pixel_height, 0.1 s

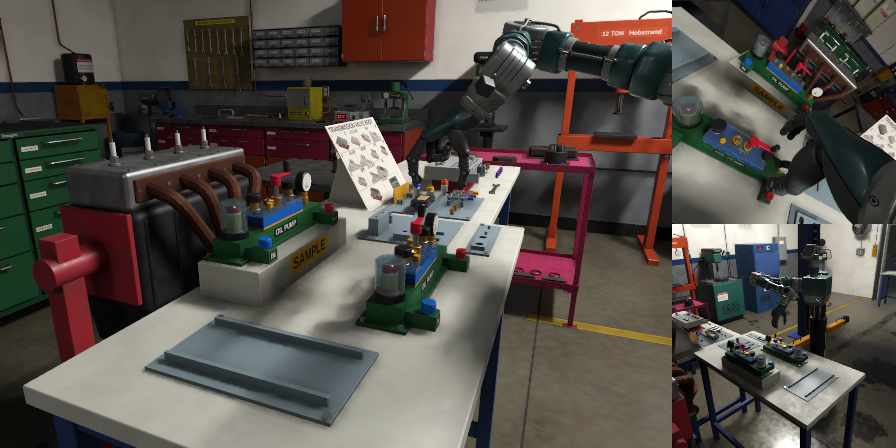R 193 180 906, 0 100 0, -91 1 42, 70, tips 14 4 124, 24 89 126, 7 89 126, -9 40 66, -21 39 59. Base. Camera 392, 0 28 96, 100 1 0

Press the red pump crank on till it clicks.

R437178210500500500498t501503500i500499500m500497500r500501500l500500500 B500500500
